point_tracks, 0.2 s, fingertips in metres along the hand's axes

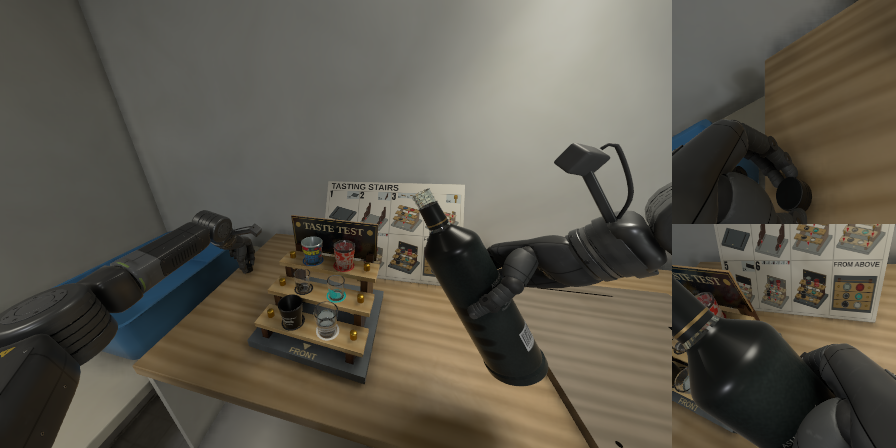R 189 105 329, -70 68 21, 17 -12 98, 58, tips 12 12 124, 20 84 125, 4 85 126, -13 89 122, -28 99 105. L -297 138 749, 4 91 42, 3 42 -91, 27, tips 15 -25 125, 24 -66 126, 6 -66 125, -10 -40 66, -21 -39 60. Base. Head 14 17. Camera 447, -3 -91 -41
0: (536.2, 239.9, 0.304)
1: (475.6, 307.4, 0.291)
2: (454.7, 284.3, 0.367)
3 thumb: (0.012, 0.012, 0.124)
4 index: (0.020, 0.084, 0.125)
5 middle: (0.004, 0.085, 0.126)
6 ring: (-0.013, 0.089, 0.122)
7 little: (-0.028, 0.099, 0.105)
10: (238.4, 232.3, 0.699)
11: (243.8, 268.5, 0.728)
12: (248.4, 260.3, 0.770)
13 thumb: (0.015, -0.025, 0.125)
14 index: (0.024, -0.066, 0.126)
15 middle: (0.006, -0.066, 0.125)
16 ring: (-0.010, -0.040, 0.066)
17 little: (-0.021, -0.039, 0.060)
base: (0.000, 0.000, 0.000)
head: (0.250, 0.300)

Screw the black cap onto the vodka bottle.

0: (536.8, 237.8, 0.303)
1: (474.0, 303.4, 0.297)
2: (457.0, 285.0, 0.359)
3 thumb: (0.017, 0.048, 0.115)
4 index: (0.020, 0.061, 0.122)
5 middle: (0.005, 0.071, 0.124)
6 ring: (-0.012, 0.085, 0.121)
10: (238.4, 232.2, 0.699)
11: (244.5, 267.0, 0.734)
12: (247.7, 261.5, 0.763)
13 thumb: (0.015, -0.026, 0.124)
14 index: (0.024, -0.064, 0.126)
15 middle: (0.006, -0.062, 0.125)
16 ring: (-0.009, -0.040, 0.066)
head: (0.249, 0.301)
